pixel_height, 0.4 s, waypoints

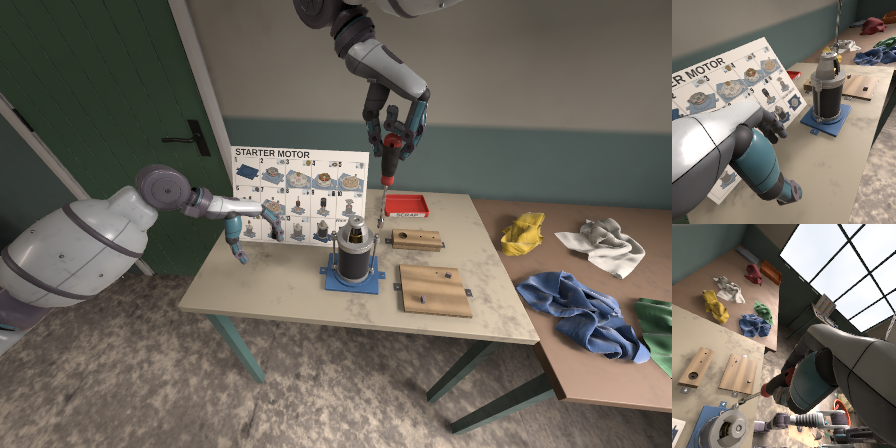R 104 215 433, 0 99 -16, 92 -6 -39, 12, tips 21 36 153, 23 81 154, 9 55 79. L -196 485 433, 23 95 -20, -66 0 -75, 84, tips 22 -6 153, 34 -110 155, 9 -110 154. Base. Camera 611, 0 69 73, 100 0 0

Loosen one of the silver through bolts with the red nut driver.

R387153387499522501489t506542482i508459482m500500501 L260244126500500500501t500500500i500500500m500500500 B500500500
